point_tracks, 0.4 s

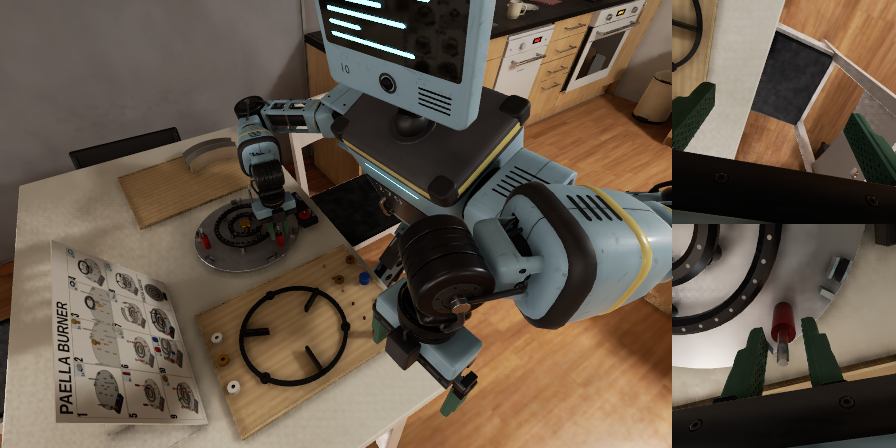R -168 26 1056, 2 72 69, 89 -33 32, 30. L 100 187 468, 1 72 70, 62 54 -57, 110. Base. Camera 815, -1 -72 -70
0: (272.2, 200.4, 0.973)
1: (270.0, 234.6, 1.048)
2: (285.9, 228.8, 1.064)
10: (426.5, 316.9, 0.385)
11: (451.5, 407.7, 0.431)
12: (377.4, 330.8, 0.505)
base: (0.000, 0.000, 0.000)

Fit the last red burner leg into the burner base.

0: (278.9, 206.7, 0.899)
1: (275.7, 244.0, 0.971)
2: (293.7, 235.2, 0.994)
10: (426.6, 317.1, 0.385)
11: (451.6, 407.9, 0.431)
12: (377.4, 330.9, 0.505)
